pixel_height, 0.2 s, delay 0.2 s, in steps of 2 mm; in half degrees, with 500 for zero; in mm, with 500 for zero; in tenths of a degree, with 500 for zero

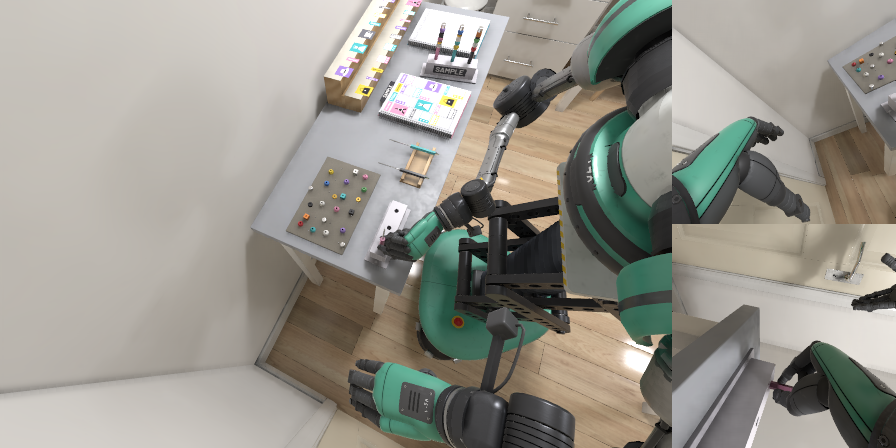R 47 671 234, -83 50 25, -33 -7 -94, 0, tips 15 37 125, 16 58 126, 6 45 63, -10 43 56, -22 42 51. L 42 521 -38, 0 100 0, 98 0 -22, 96, tips 15 12 123, 21 -106 124, 4 -106 125, -13 -107 122, -28 -104 102. Base. Camera 1537, -9 92 39, 100 10 0

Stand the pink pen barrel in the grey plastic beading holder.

R383243430t501502499i501498499m500500500r500499500l501499501 B500500500
